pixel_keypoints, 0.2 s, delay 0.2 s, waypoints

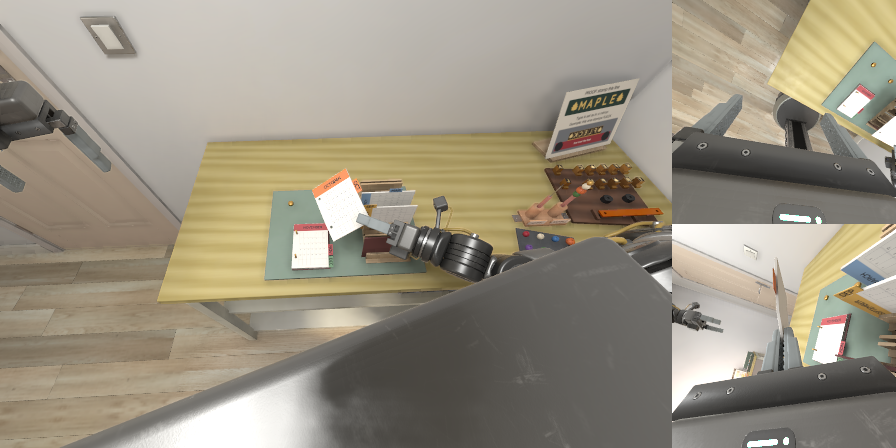R 59 -9 558, -85 -34 39, 40 5 92, 3. L -424 -79 398, 0 54 84, 94 -29 19, 110. Base. Head -20 57. Camera 1454, 0 -54 -84

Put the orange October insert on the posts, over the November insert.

R542568522497520542499524530 L137312502 B500500501
